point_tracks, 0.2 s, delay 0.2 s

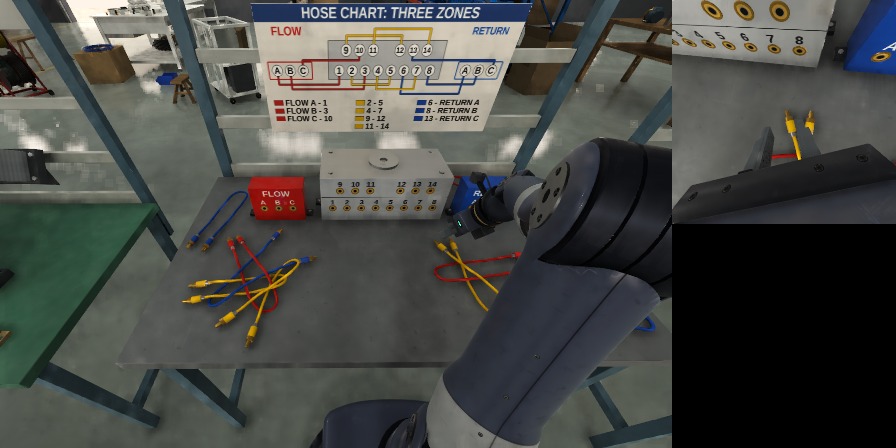R 302 20 707, -21 35 91, 90 -29 32, 32. Base. Head 0 44. Camera 585, 0 -72 -69
0: (481.7, 213.3, 0.597)
1: (441.7, 233.8, 0.698)
2: (456.9, 227.8, 0.715)
base: (0.000, 0.000, 0.000)
head: (-0.002, 0.762)

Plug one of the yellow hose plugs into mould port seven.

0: (480.1, 213.8, 0.607)
1: (440.0, 232.9, 0.709)
2: (454.7, 226.7, 0.726)
head: (-0.004, 0.763)
